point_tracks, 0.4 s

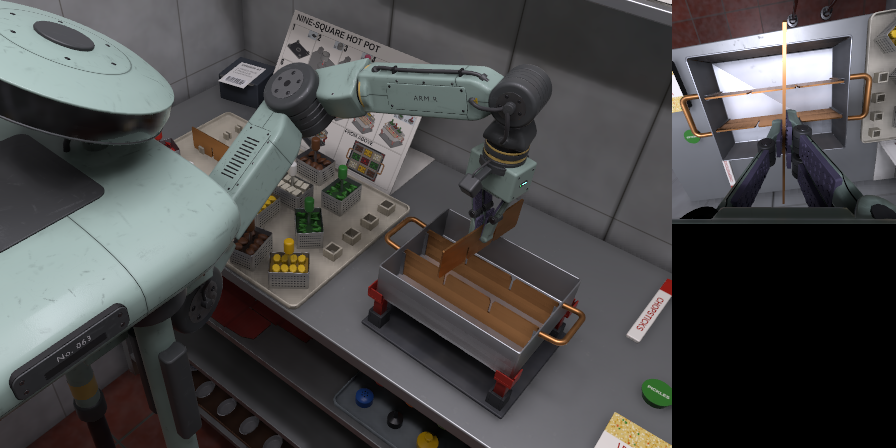R 237 10 1058, -5 75 66, -66 -52 53, 2. Base. Camera 945, 4 -75 -66
0: (499.2, 169.1, 0.978)
1: (488.4, 232.7, 1.052)
2: (477.4, 225.3, 1.064)
base: (0.000, 0.000, 0.000)

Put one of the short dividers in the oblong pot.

0: (526.9, 200.6, 0.964)
1: (514.6, 262.1, 1.039)
2: (503.6, 255.9, 1.048)
